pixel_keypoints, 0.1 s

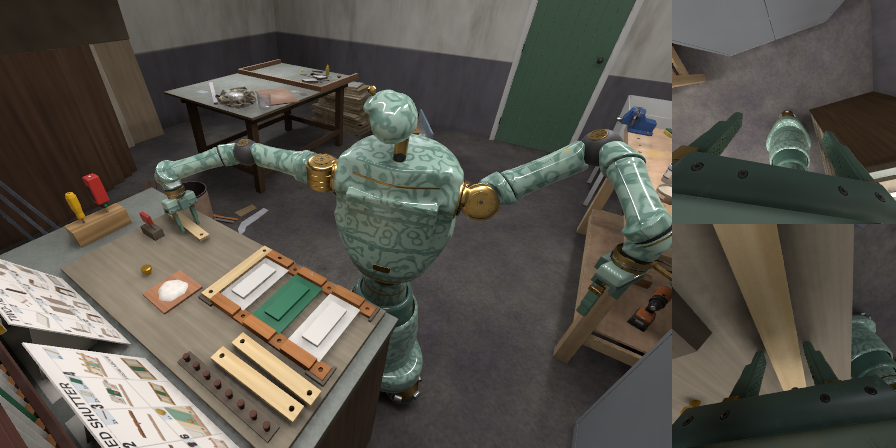R -561 3 1276, 18 88 45, 66 -45 61, 52. L 620 182 783, -2 80 61, -91 24 -34, 110. Base. Camera 827, 1 -80 -61

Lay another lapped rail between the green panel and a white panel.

R341457500348504506360494495 L789559500 B500500500
